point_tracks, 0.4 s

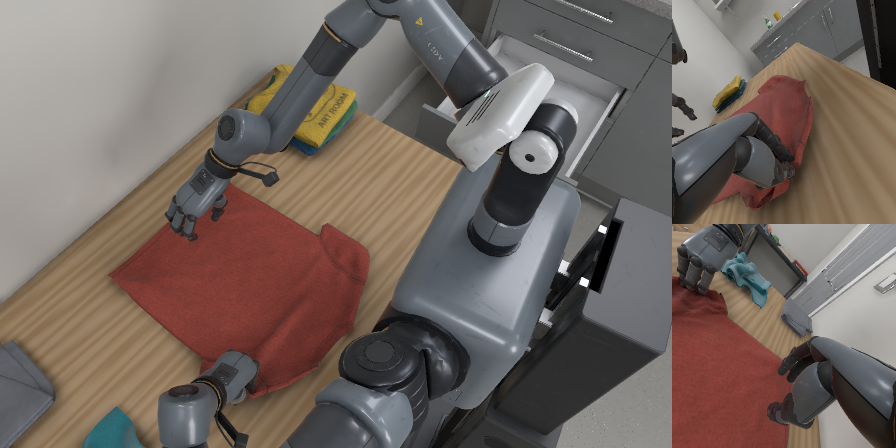R -259 0 1128, -16 48 86, -72 54 -44, 41, tips 17 18 124, 26 75 124, 6 75 125, -15 75 121. L -166 301 1060, -2 51 86, -42 78 -47, 0, tips 16 -38 124, 24 -52 125, 6 -49 124, -13 -47 121. Base. Camera 1864, 4 -55 -83
0: (199.3, 190.3, 1.024)
1: (214.4, 214.7, 1.141)
2: (188.8, 231.6, 1.114)
3: (0.017, 0.018, 0.124)
4: (0.026, 0.075, 0.124)
5: (0.006, 0.075, 0.125)
6: (-0.015, 0.075, 0.121)
10: (235.6, 368.5, 0.956)
11: (241.3, 392.6, 1.055)
12: (246.8, 382.7, 1.064)
13: (0.016, -0.038, 0.124)
14: (0.024, -0.052, 0.125)
15: (0.006, -0.049, 0.124)
16: (-0.013, -0.047, 0.121)
base: (0.000, 0.000, 0.000)

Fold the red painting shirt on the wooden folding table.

0: (166.6, 199.2, 1.031)
1: (182.6, 221.8, 1.148)
2: (156.4, 238.5, 1.120)
6: (-0.016, 0.075, 0.121)
10: (235.6, 368.7, 0.956)
11: (241.4, 392.8, 1.055)
12: (246.8, 382.8, 1.064)
13: (0.023, -0.079, 0.099)
14: (0.022, -0.025, 0.111)
15: (0.006, -0.037, 0.117)
16: (-0.013, -0.048, 0.121)
